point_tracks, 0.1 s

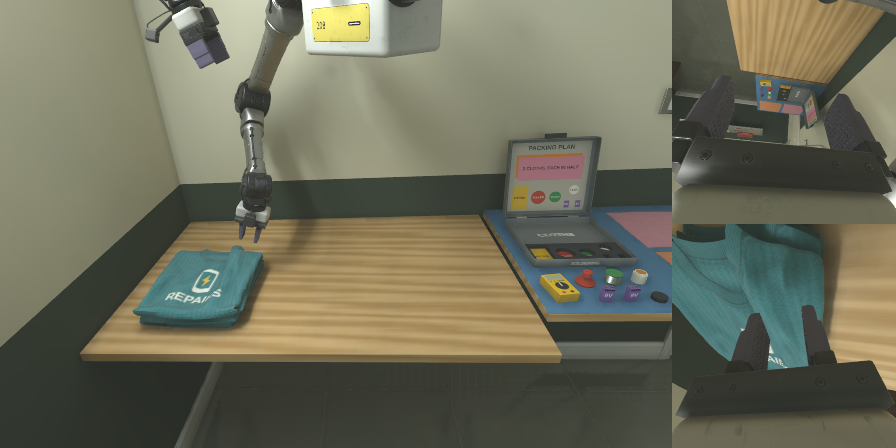R -271 36 1229, -24 85 46, 97 24 5, 36. L -285 -385 909, 40 83 40, 7 -46 89, 94. Base. Camera 1497, -6 -89 -46
0: (254.1, 200.8, 1.173)
1: (239.9, 232.2, 1.228)
2: (257.4, 236.5, 1.231)
10: (183.9, 2.8, 0.861)
11: (220.4, 55.2, 0.959)
12: (203.2, 59.3, 0.858)
base: (0.000, 0.000, 0.000)

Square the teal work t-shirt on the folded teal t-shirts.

0: (251.5, 200.0, 1.174)
1: (237.8, 231.4, 1.228)
2: (253.3, 235.5, 1.231)
10: (183.8, 2.8, 0.861)
11: (220.3, 55.2, 0.959)
12: (203.1, 59.3, 0.858)
